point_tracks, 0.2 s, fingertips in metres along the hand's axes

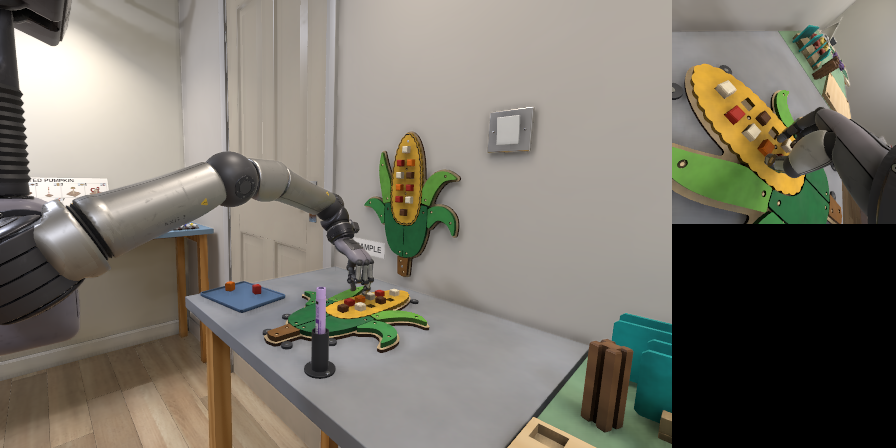R 52 144 757, -3 99 12, 65 11 -75, 12, tips 12 22 104, 13 57 106, 5 36 62, -9 34 55. Base. Camera 286, 2 -99 -13
0: (360.2, 234.5, 0.743)
1: (353.1, 285.7, 0.769)
2: (363.0, 289.3, 0.745)
3 thumb: (0.012, 0.022, 0.104)
4 index: (0.013, 0.057, 0.106)
5 middle: (0.005, 0.036, 0.062)
6 ring: (-0.009, 0.034, 0.055)
base: (0.000, 0.000, 0.000)

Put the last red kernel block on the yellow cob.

0: (344.1, 221.8, 0.750)
1: (336.7, 273.3, 0.774)
2: (348.0, 275.9, 0.754)
4 index: (0.012, 0.057, 0.106)
